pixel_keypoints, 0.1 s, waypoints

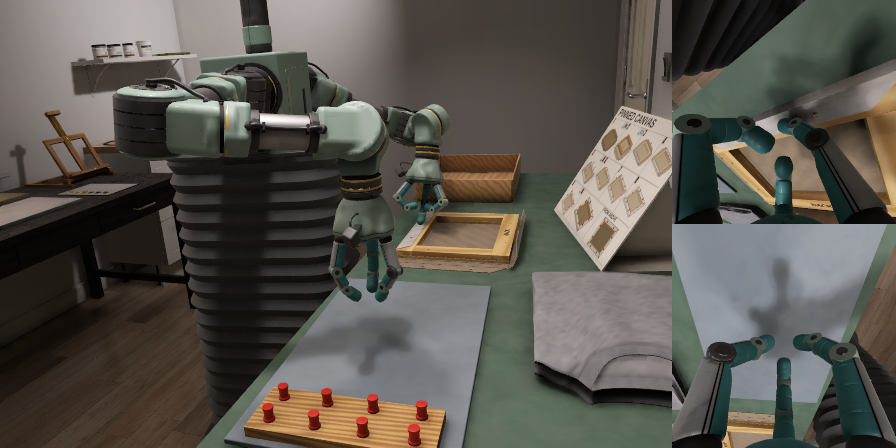R 51 100 841, 9 95 29, -72 -14 68, 26, tips 0 -21 146, 18 11 146, -18 10 147. L 211 -13 1368, -9 99 8, 36 -4 93, 10, tips 0 0 147, 17 -10 108, -17 -10 108. Base. Camera 441, -8 -95 -29

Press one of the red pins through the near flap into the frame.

R493506427510631431490620431t500501500i500500500m500500500 L588424502585495505582496499t500515507i500500500m500500500 B500500500
